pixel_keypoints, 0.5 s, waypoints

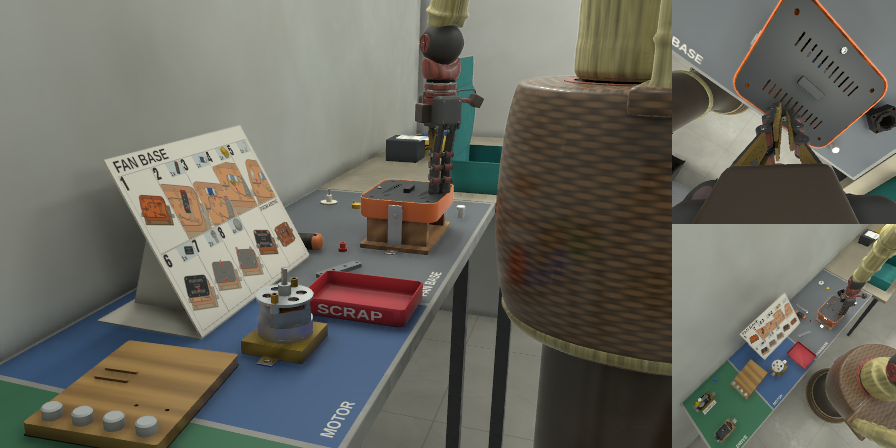R 206 -82 1384, 1 96 27, -36 -25 90, 7. Base. Camera 414, 0 -96 -27

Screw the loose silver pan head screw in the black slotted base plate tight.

R601351504598440507600437501
